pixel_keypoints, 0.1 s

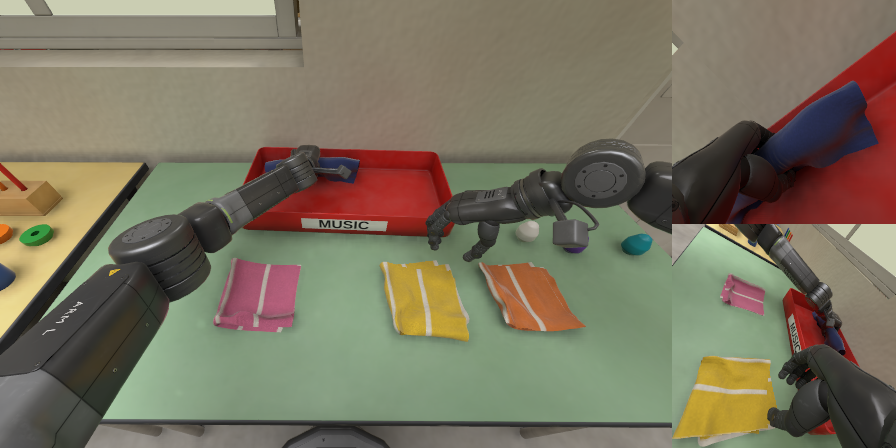R 208 44 488, -4 70 71, -86 -39 33, 41, tips 15 19 125, 21 75 126, 4 75 125, -13 76 122, -28 78 110. L -63 -152 804, 1 29 96, -3 96 -29, 10, tips 16 -37 123, 21 -61 125, 4 -63 125, -13 -62 121, -28 -69 109. Base. Head 0 40. Camera 512, 0 -68 -74

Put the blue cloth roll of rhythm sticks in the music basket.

R643458499634547498597524501t500500500i500500500m500500500l500500500 L474388499478433496478411502t499515502i500493501m500495501r500494500l501499500 B500500500
